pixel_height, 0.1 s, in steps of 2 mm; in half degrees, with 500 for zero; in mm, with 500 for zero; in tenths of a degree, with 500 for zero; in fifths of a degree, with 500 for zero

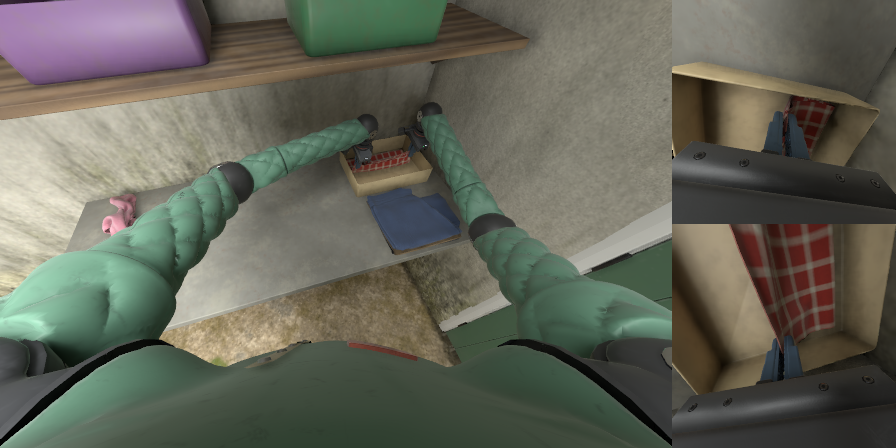R 342 671 855, -5 98 18, -29 -19 94, 4. L 94 671 777, -6 98 19, -29 -20 94, 6. Base. Head 0 55. Camera 1570, 0 83 56, 100 0 0

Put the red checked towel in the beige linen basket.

R411157443493501498496 L358168443493501498499 B500500500 E501500
